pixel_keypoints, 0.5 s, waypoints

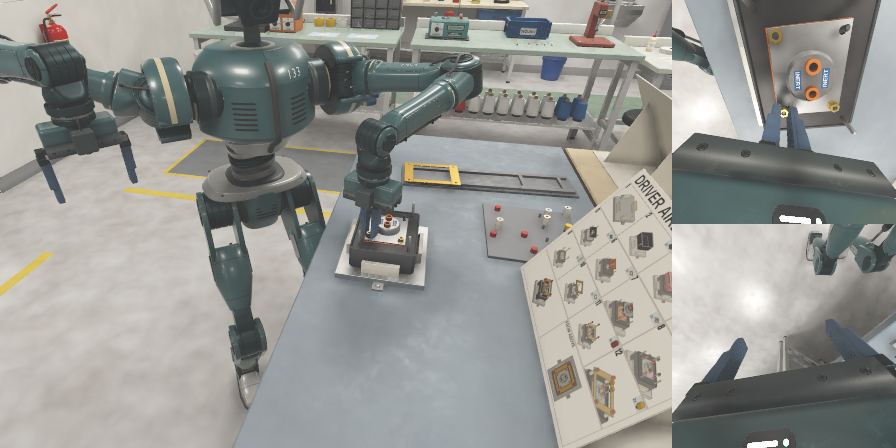R -428 -70 761, -1 83 56, 79 -34 51, 110. L 72 12 907, -1 83 55, 86 29 -42, 10. Base. Camera 604, 1 -83 -56

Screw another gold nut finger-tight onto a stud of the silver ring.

R240345500 L536434501542513498523504504 B500500500
